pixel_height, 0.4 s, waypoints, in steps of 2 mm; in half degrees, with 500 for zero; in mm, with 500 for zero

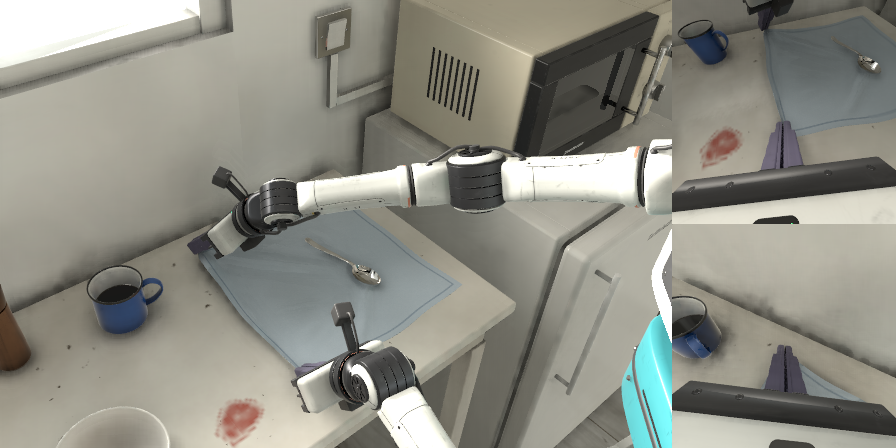R -230 813 902, -63 69 37, 51 0 86, 1. L -23 838 637, -38 73 57, 83 0 56, 1. Camera 1606, 2 64 77, 100 -3 0

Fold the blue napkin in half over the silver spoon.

R193243400500500500499 L301371389498500499499
